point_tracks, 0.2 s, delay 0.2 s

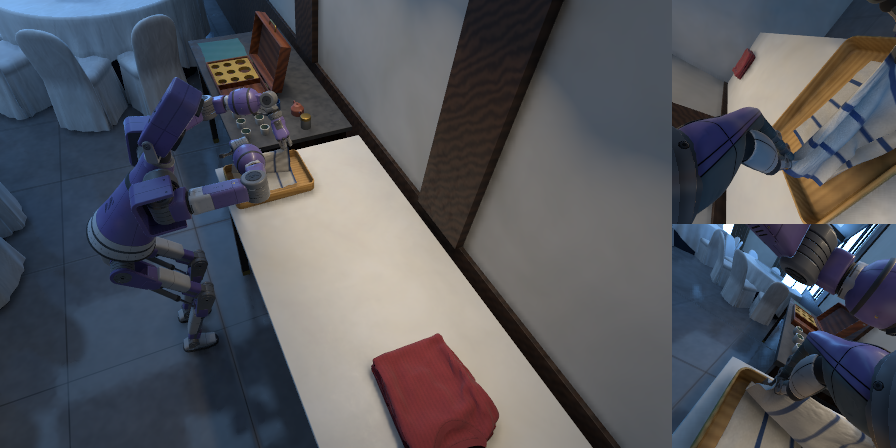R -447 -295 1964, -10 50 86, -30 -84 46, 0, tips 16 40 125, 21 51 126, 3 47 124, -13 47 122. L -240 -358 2012, 17 53 83, -33 -76 55, 0, tips 14 -43 124, 22 -50 125, 9 -55 127, -13 -47 121. Base. Camera 1416, 4 -66 -75
0: (233.0, 139.8, 1.861)
1: (236.2, 159.3, 1.959)
2: (235.4, 155.9, 1.968)
3: (0.016, 0.040, 0.125)
4: (0.021, 0.051, 0.126)
5: (0.003, 0.047, 0.124)
6: (-0.013, 0.047, 0.122)
10: (275.6, 126.9, 1.912)
11: (282.5, 144.0, 2.018)
12: (283.6, 146.9, 2.006)
13: (0.014, -0.043, 0.124)
14: (0.022, -0.050, 0.125)
15: (0.009, -0.055, 0.127)
16: (-0.013, -0.047, 0.121)
base: (0.000, 0.000, 0.000)

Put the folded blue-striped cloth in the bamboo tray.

0: (234.2, 146.0, 1.856)
1: (237.0, 164.2, 1.958)
2: (236.1, 160.6, 1.966)
3: (0.021, 0.082, 0.100)
4: (0.018, 0.023, 0.111)
5: (0.005, 0.036, 0.118)
6: (-0.013, 0.046, 0.122)
10: (277.2, 133.6, 1.904)
11: (283.8, 149.7, 2.012)
12: (285.0, 152.7, 2.001)
13: (0.021, -0.084, 0.100)
14: (0.018, -0.026, 0.112)
15: (0.005, -0.038, 0.118)
